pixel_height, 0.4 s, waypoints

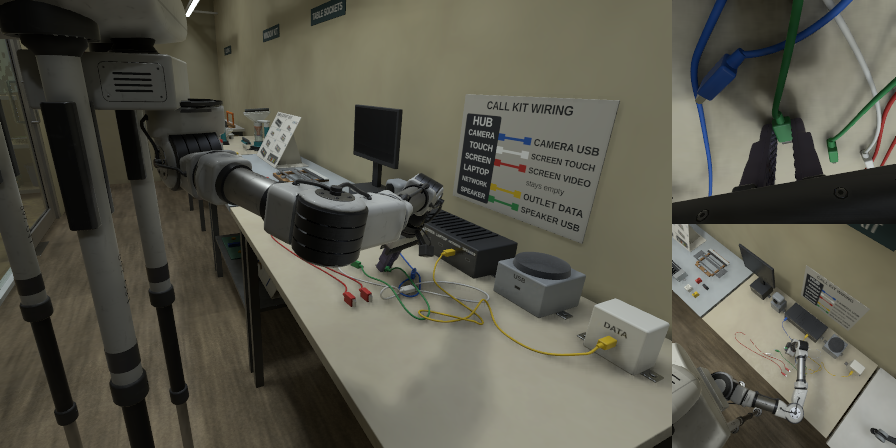R 129 410 846, -27 91 32, -76 0 -65, 16. Base. Camera 425, 1 34 94, 100 -2 0

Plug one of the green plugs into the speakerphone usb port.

R397219143500530500485
